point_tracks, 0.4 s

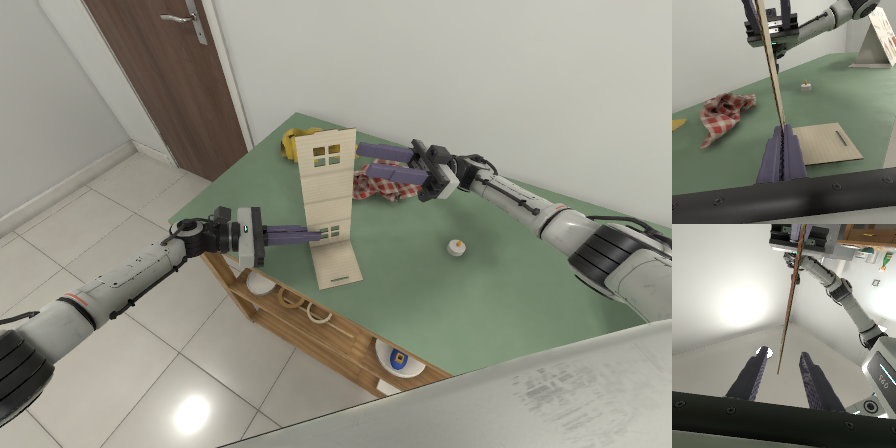R 60 -117 498, -91 -3 -41, 24 76 -60, 50. L -49 23 634, 94 -2 35, 24 76 -60, 2. Base. Head -14 52. Camera 1348, 0 -61 -79
0: (420.0, 166.4, 0.547)
1: (362.3, 147.0, 0.518)
2: (374.3, 171.1, 0.477)
10: (260.0, 234.9, 0.592)
11: (314.7, 236.8, 0.627)
12: (312.8, 229.2, 0.640)
base: (0.000, 0.000, 0.000)
head: (-0.245, 0.909)

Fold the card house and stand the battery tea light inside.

0: (404.4, 164.0, 0.531)
1: (343.9, 144.0, 0.503)
2: (354.7, 168.6, 0.461)
10: (260.0, 235.0, 0.592)
11: (314.6, 236.4, 0.628)
12: (312.9, 229.6, 0.640)
head: (-0.244, 0.908)
